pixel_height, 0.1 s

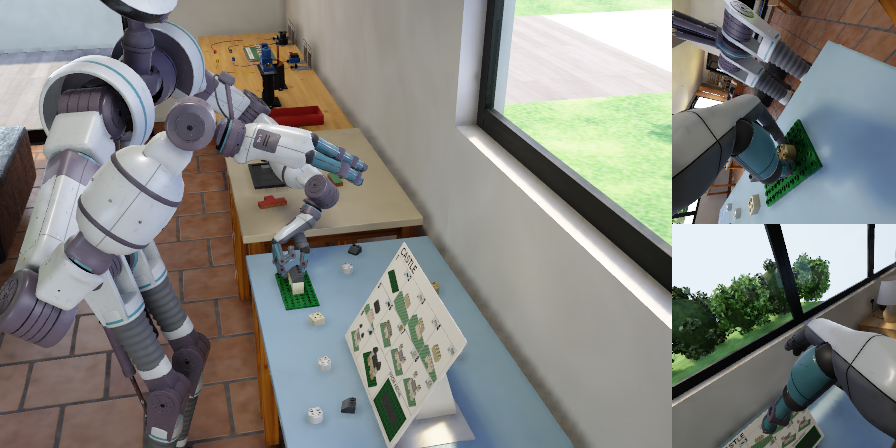R -19 506 1206, 57 61 55, 76 -14 -63, 119, tips 21 -14 152, 30 130 154, 6 130 155. L -132 1104 1830, 13 85 -50, 97 1 26, 14, tips 21 -33 153, 23 -79 154, 9 -56 79. Base. Camera 1135, 0 46 89, 100 0 0

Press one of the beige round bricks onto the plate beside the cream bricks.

R325164630t500500500 L291271029500500500486t504474492i504525491m500500500 B500500500
